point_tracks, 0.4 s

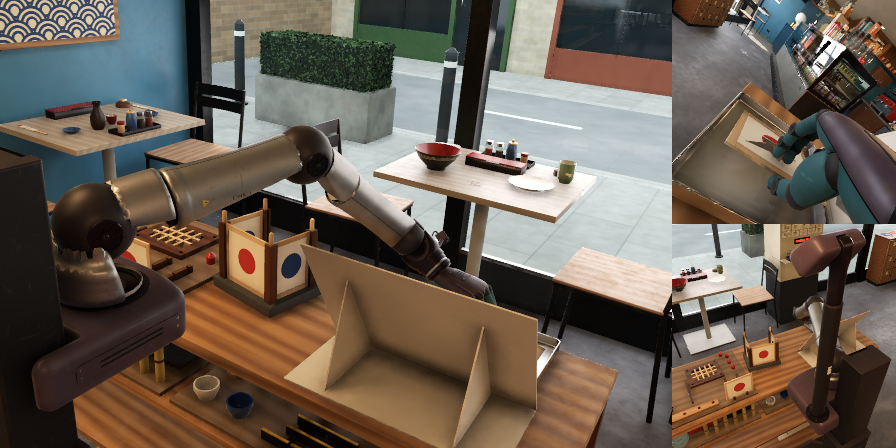R 294 209 1312, 24 95 19, 80 -8 -59, 20, tips 15 29 124, 24 63 125, 7 64 125, -10 41 60, -22 41 54. Base. Camera 1580, 5 -92 -39
0: (467.0, 270.1, 1.289)
1: (469.8, 325.0, 1.324)
2: (488.1, 325.2, 1.300)
3: (0.015, 0.029, 0.124)
4: (0.024, 0.063, 0.125)
5: (0.007, 0.064, 0.125)
6: (-0.010, 0.041, 0.060)
7: (-0.022, 0.041, 0.054)
base: (0.000, 0.000, 0.000)

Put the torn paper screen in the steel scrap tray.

0: (464.8, 277.6, 1.296)
1: (459.8, 330.0, 1.341)
2: (477.7, 333.0, 1.318)
3: (0.015, 0.030, 0.125)
4: (0.024, 0.064, 0.125)
6: (-0.010, 0.040, 0.065)
7: (-0.022, 0.040, 0.057)
